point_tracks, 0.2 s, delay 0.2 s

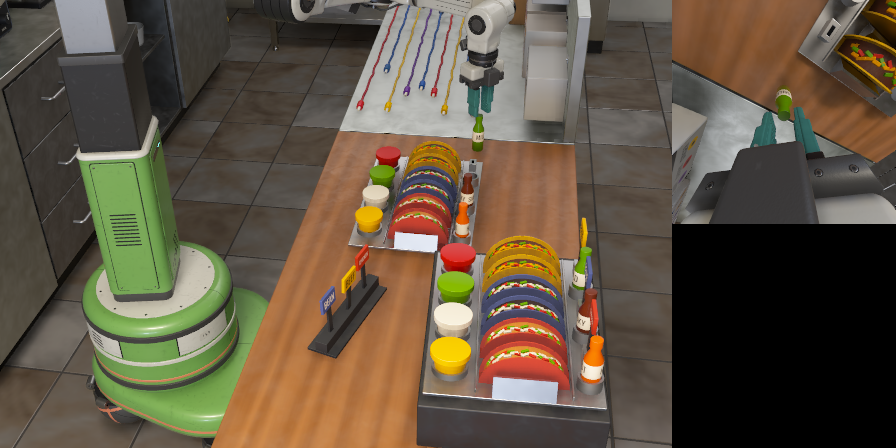R 346 -278 2100, 4 82 57, -86 32 -40, 27. Base. Camera 1917, -4 -82 -57
0: (481.5, 61.4, 2.032)
1: (486.4, 104.9, 2.110)
2: (470.9, 110.1, 2.091)
base: (0.000, 0.000, 0.000)

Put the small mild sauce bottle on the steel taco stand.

0: (481.2, 69.2, 2.043)
1: (486.1, 112.2, 2.121)
2: (470.7, 117.4, 2.102)
